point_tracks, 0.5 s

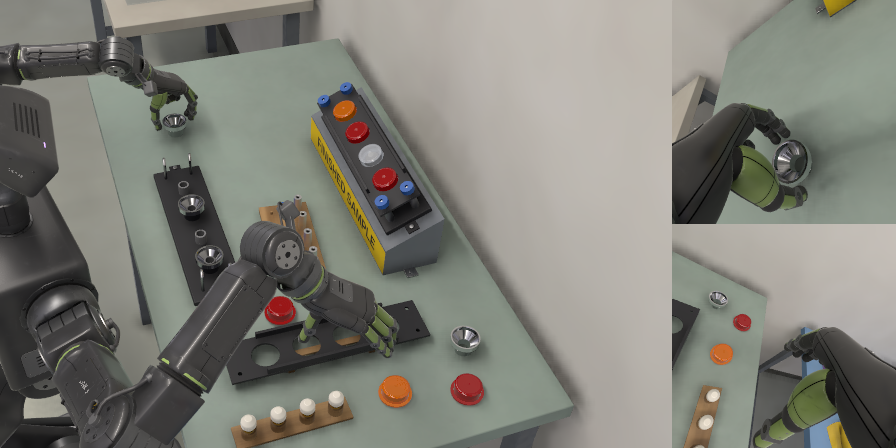R 13 164 1281, -5 72 70, 100 2 5, 96, tips 15 -12 123, 21 106 124, 4 106 125, -13 107 122, -28 104 102. L -362 -235 1971, -4 71 70, -80 40 -45, 61, tips 15 -9 125, 24 -85 125, 7 -85 125, -10 -41 66, -21 -39 59. Base. Camera 1261, 5 -72 -70
0: (348.8, 280.0, 1.198)
1: (304.2, 335.1, 1.278)
2: (383.9, 336.0, 1.284)
3: (0.015, -0.012, 0.123)
4: (0.021, 0.106, 0.124)
5: (0.004, 0.106, 0.125)
6: (-0.013, 0.107, 0.122)
7: (-0.028, 0.104, 0.102)
10: (168.2, 73.5, 1.887)
11: (156.8, 124.2, 1.953)
12: (188.8, 111.8, 1.989)
13: (0.015, -0.009, 0.125)
14: (0.024, -0.085, 0.125)
15: (0.007, -0.085, 0.125)
16: (-0.010, -0.041, 0.066)
17: (-0.021, -0.039, 0.059)
base: (0.000, 0.000, 0.000)

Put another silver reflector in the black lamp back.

0: (348.8, 280.1, 1.197)
1: (304.2, 335.0, 1.278)
2: (383.8, 336.1, 1.284)
10: (168.3, 75.2, 1.890)
11: (162.8, 123.6, 1.962)
12: (183.4, 115.5, 1.986)
13: (0.016, -0.027, 0.123)
14: (0.023, -0.073, 0.125)
15: (0.007, -0.073, 0.124)
16: (-0.010, -0.041, 0.063)
17: (-0.021, -0.039, 0.056)
